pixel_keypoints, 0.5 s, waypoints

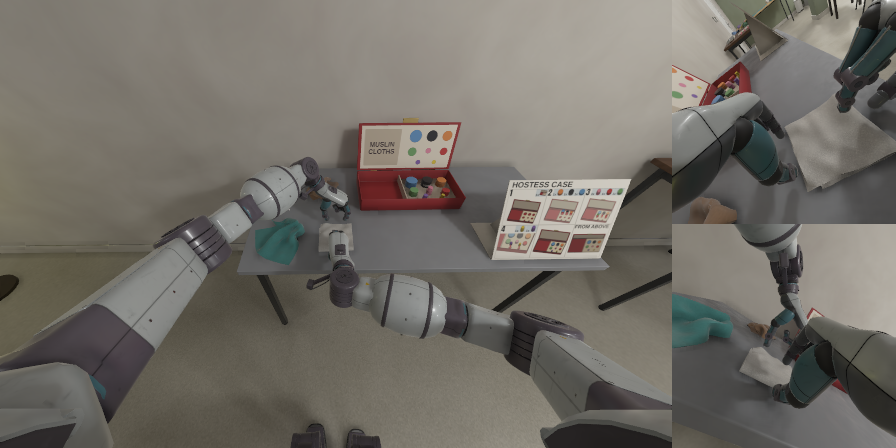R 3 83 854, 1 10 99, 1 -99 10, 24, tips 21 27 153, 22 89 154, 8 54 93. L 0 -29 960, 0 67 74, -100 1 -1, 35, tips 21 -20 153, 22 -96 155, 9 -55 93. Base. Head 0 48. Camera 733, 0 -67 -74

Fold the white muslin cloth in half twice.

R500530505500541503500519505t500500500i500500500m500500500 L499459513492491512506491512t500500500i500501500m500501500 B500500500 E500500
